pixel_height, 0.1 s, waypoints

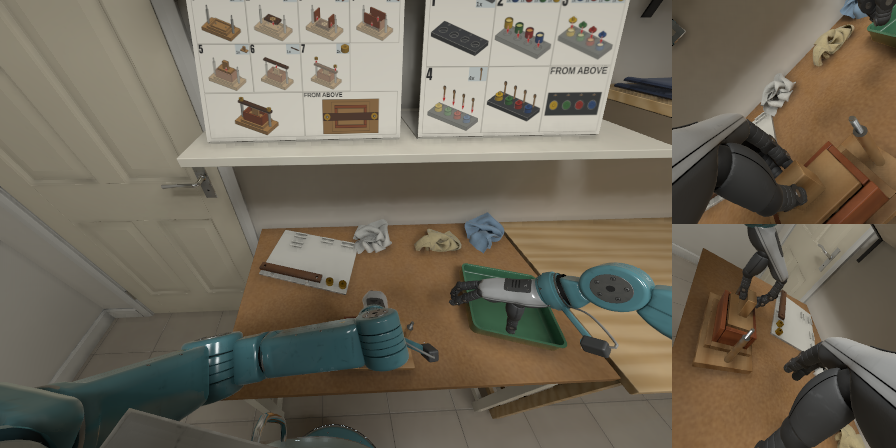R 329 494 231, 0 100 0, -81 0 58, 96, tips 15 -12 123, 21 106 124, 4 106 125. L 91 543 230, 1 100 0, -6 0 -100, 17, tips 16 -31 125, 21 -64 127, 3 -62 126. Base. Head 11 43. Camera 686, 0 68 73, 100 0 0

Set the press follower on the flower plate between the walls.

R480312192 L372323137500499501486t499486496i500506499m501508497 B500500500
